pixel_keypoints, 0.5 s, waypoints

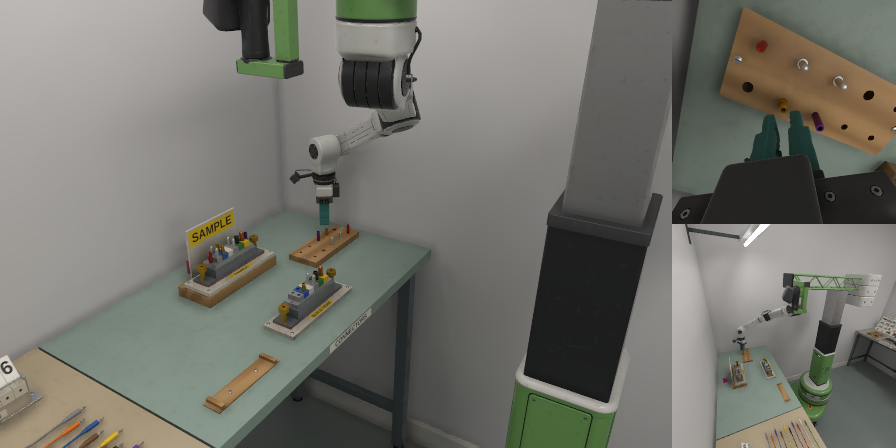R -35 -14 1772, 0 90 43, 4 43 -90, 14. Base. Camera 1614, -1 -90 -43

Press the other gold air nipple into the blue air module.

R487450506 B500500500
